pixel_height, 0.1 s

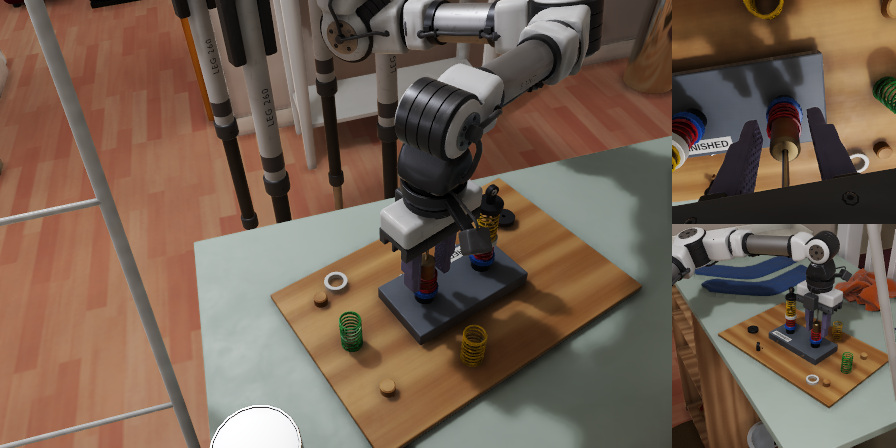R 71 541 450, -1 100 0, -81 -1 -58, 38. Base. Camera 624, -5 71 71, 100 8 0

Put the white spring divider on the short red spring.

R424264091 B500500500
